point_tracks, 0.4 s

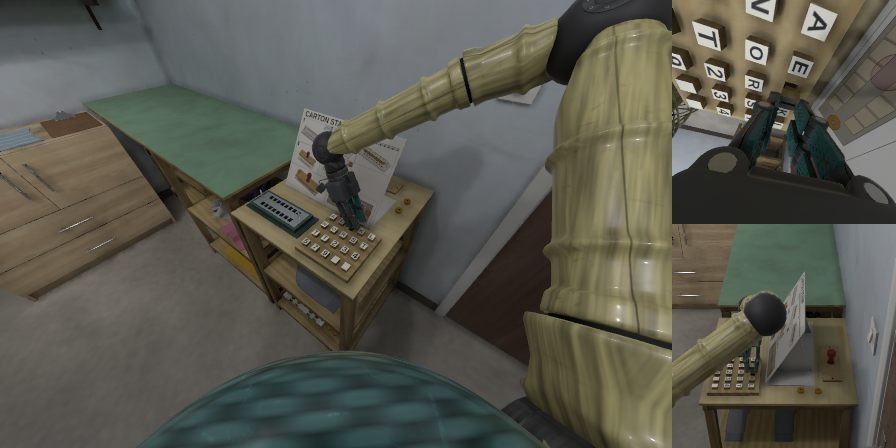R 59 -14 706, 34 81 47, 60 -58 55, 21. Head -5 46. Camera 562, 0 -70 -71
0: (341.1, 184.7, 0.649)
1: (350.1, 222.4, 0.695)
2: (357.3, 215.0, 0.717)
head: (-0.083, 0.795)

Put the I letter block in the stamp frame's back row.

0: (322.1, 167.7, 0.644)
1: (333.2, 206.1, 0.691)
2: (339.3, 200.9, 0.709)
